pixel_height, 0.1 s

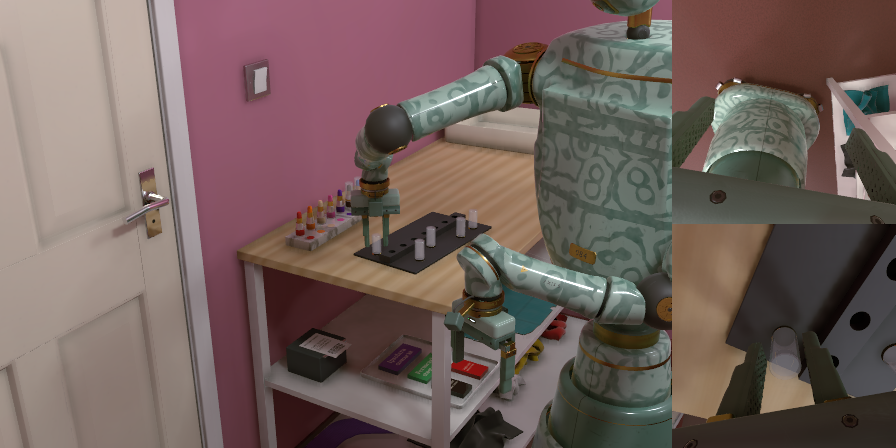R 64 764 1753, 1 100 -1, 100 -1 -1, 32. L 222 784 1222, 0 100 0, -55 0 84, 110. Base. Camera 801, -2 38 93, 100 4 0

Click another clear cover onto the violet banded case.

R375240038500500500468 B500500500
